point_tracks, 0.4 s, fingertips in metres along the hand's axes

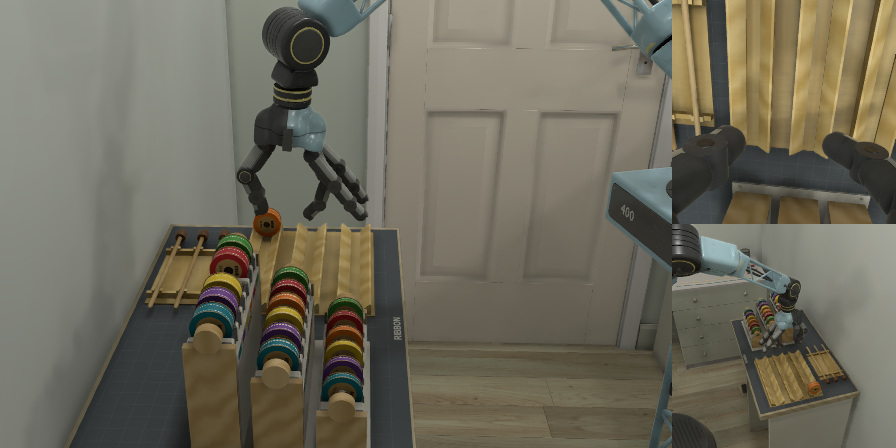R -83 -32 1356, -8 89 45, 100 8 1, 57, tips 0 -41 176, 30 124 157, 0 39 179, -30 123 159. Base. Camera 727, 0 -90 -44
0: (289.0, 135.8, 1.302)
1: (261.8, 202.0, 1.356)
2: (308.1, 205.8, 1.356)
3 thumb: (0.000, -0.041, 0.176)
4 index: (0.030, 0.124, 0.157)
5 middle: (0.000, 0.039, 0.179)
6 ring: (-0.030, 0.123, 0.159)
base: (0.000, 0.000, 0.000)

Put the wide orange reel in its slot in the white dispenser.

0: (274.3, 129.3, 1.404)
1: (252.3, 191.9, 1.459)
2: (295.7, 194.0, 1.458)
3 thumb: (0.000, -0.040, 0.176)
5 middle: (0.000, 0.040, 0.179)
6 ring: (-0.030, 0.125, 0.156)
